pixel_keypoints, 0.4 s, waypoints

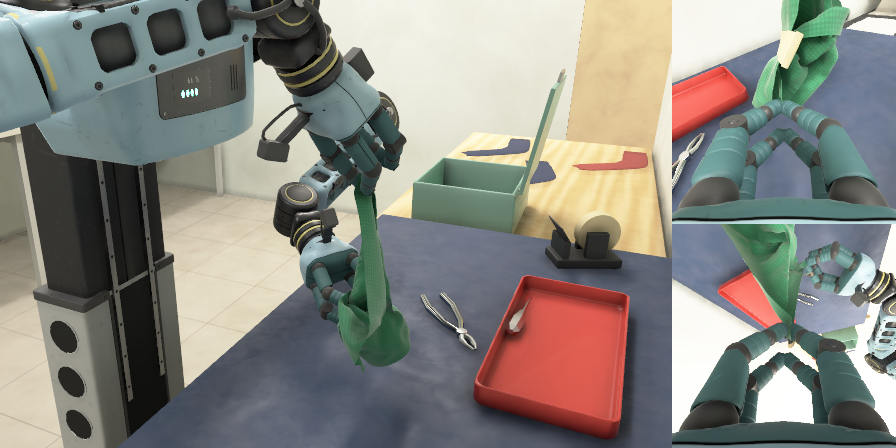R 43 -58 658, 46 60 66, -62 -32 72, 0, tips 21 -3 131, 19 9 134, -19 5 132, -19 -4 132. L 33 121 821, 43 65 -63, -90 25 -36, 0, tips 18 3 131, 19 -8 133, -19 -4 132, -19 4 132. Base. Camera 485, 1 -94 -35

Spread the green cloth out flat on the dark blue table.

R490323491544447497532438497t498532475i500450452m500456458r500545456 L493531514517624514532617510t500466474i500547455m500545456r500455456 B500500500
